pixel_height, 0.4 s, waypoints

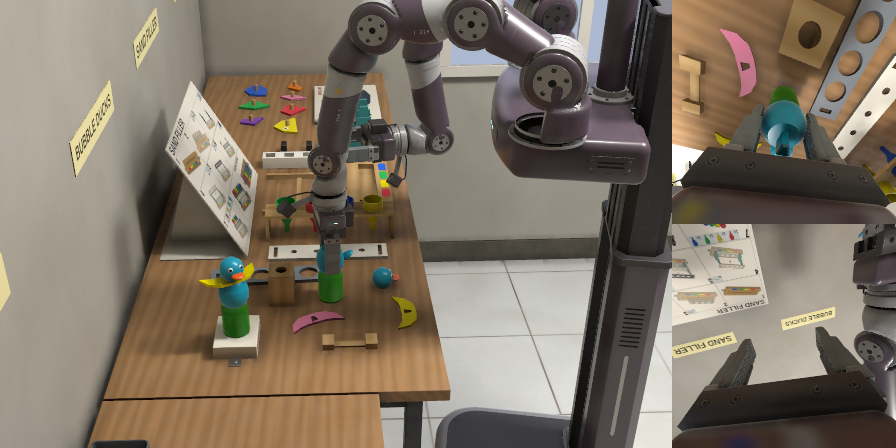R -17 703 1605, -97 -1 -23, 23 0 -97, 84. L -24 874 1440, 0 100 0, -18 0 98, 55. Base. Camera 963, -1 48 88, 100 1 0

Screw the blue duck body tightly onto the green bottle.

R331146260500500500500 L329257093499477499490 B500500500
